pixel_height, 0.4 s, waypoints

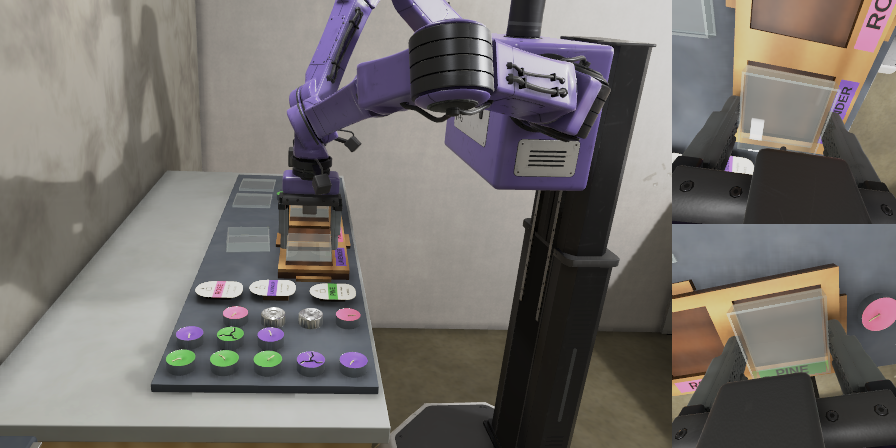R -39 395 1162, 0 100 0, -4 0 100, 78. L -30 394 946, 0 100 0, 100 0 4, 78. Base. Camera 454, 2 36 93, 100 -4 0

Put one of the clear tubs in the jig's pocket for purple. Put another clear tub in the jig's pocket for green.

R309202056500500500496 L309241056500500500496 B500500500
